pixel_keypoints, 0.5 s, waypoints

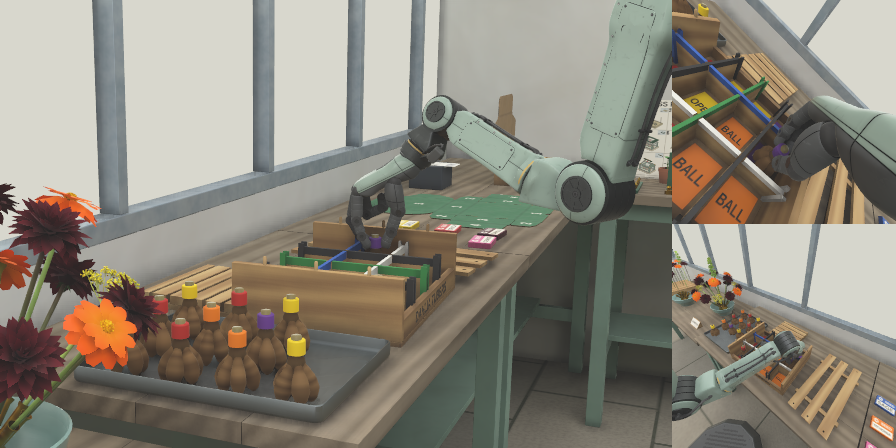R 75 28 1750, -1 98 20, -99 -5 16, 15, tips 19 37 149, 31 72 150, 8 70 150, -13 51 67. Base. Camera 467, 1 -98 -20

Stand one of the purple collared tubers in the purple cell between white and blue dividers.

R540433501543527502532526500t500506499i499496498m500498499r500501500 B500500500
